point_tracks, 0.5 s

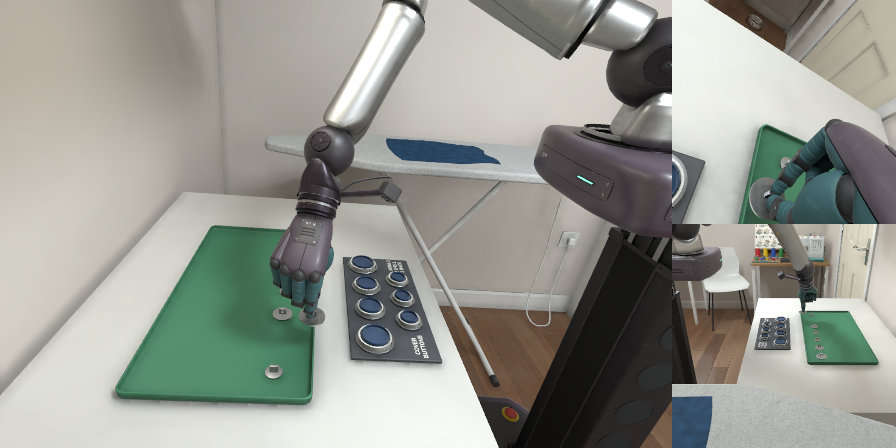R -38 125 563, -8 89 44, -22 41 -88, 0, tips 15 36 123, 17 51 125, 7 45 63, -10 42 56, -22 41 52. Camera 433, 8 -89 -44
0: (313.9, 236.1, 0.510)
1: (310.8, 303.5, 0.571)
2: (307.0, 311.7, 0.554)
3: (0.015, 0.036, 0.123)
4: (0.017, 0.051, 0.125)
5: (0.007, 0.045, 0.063)
6: (-0.010, 0.042, 0.056)
7: (-0.022, 0.041, 0.052)

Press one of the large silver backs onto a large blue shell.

0: (386.4, 232.0, 0.514)
1: (376.6, 299.5, 0.575)
2: (372.6, 307.0, 0.558)
3: (0.016, 0.043, 0.122)
4: (0.018, 0.045, 0.123)
7: (-0.021, 0.040, 0.052)
